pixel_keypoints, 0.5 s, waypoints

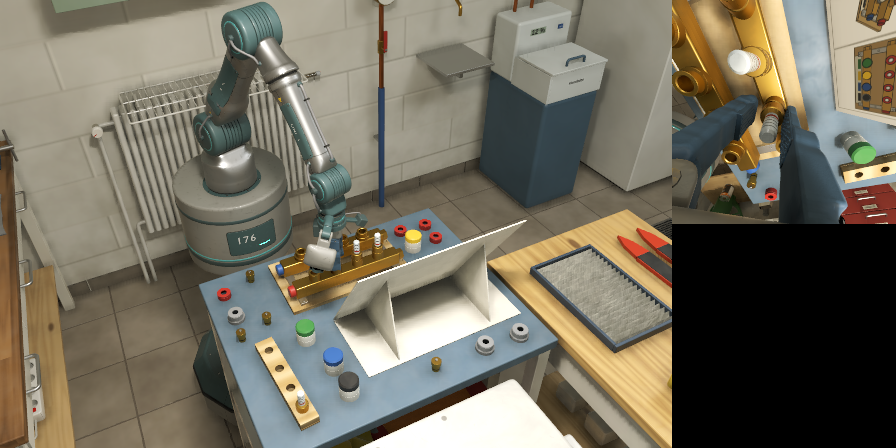R -4 101 1508, 4 78 63, -13 63 -77, 34. Base. Camera 1973, -5 -78 -63

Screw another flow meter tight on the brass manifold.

R502501504495551497513560510 B500500500
